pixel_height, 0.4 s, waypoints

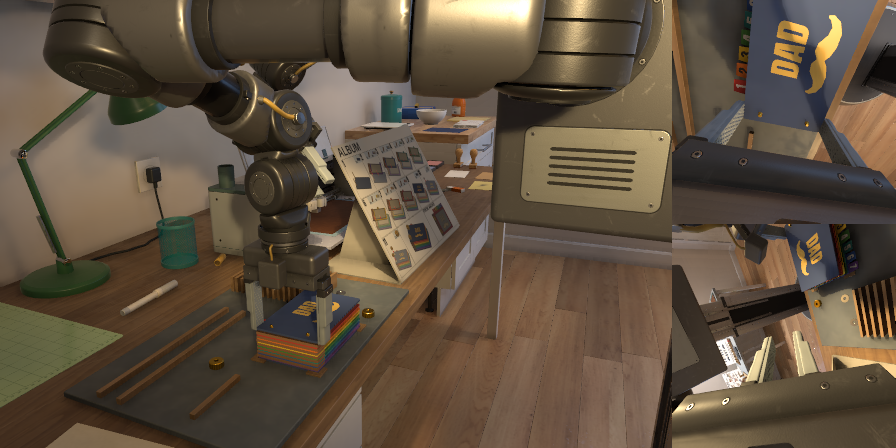R -30 196 889, 54 65 -54, -54 76 37, 25. L -74 356 679, 0 100 0, 90 0 -44, 99. Base. Camera 422, -1 29 96, 100 2 0

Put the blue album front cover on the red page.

R320183225499500499500 L288326066500501500511 B500500500
